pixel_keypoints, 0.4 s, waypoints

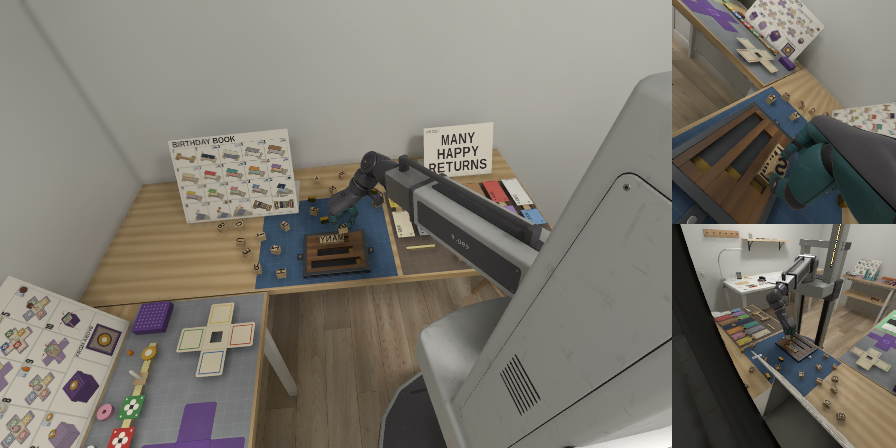R 22 5 1042, 8 68 73, -98 18 -5, 5, tips 15 30 121, 15 67 123, 7 33 70, -8 29 64, -17 31 57. Base. Camera 848, -8 -69 -72

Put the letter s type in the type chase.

R489475477495515481491520475t501516494i502483496m500500500r500500499l501499501 B500500500
